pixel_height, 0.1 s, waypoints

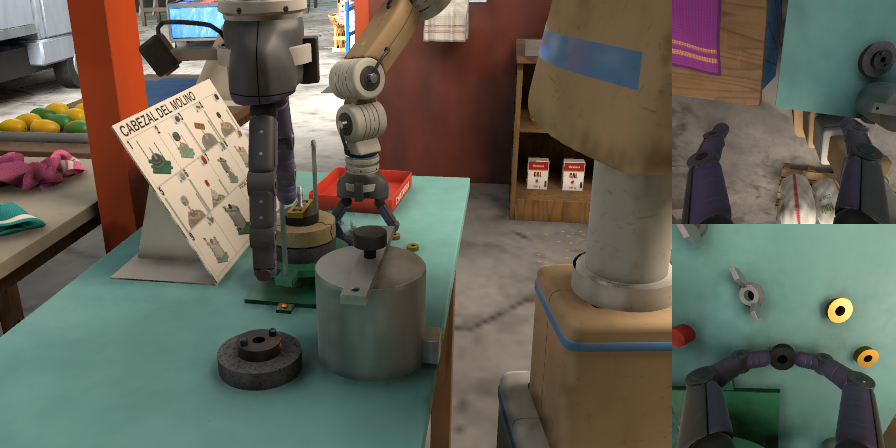R 35 522 1243, 0 100 0, 98 0 -22, 23, tips 0 -22 130, 0 18 130. L -51 193 519, 0 100 0, 4 0 100, 126, tips 0 75 146, 0 -74 147. Base. Camera 522, -1 36 93, 100 3 0

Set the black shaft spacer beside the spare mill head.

R363245002499500500511t500494500i500507500 L275219328500500500500 B500500500
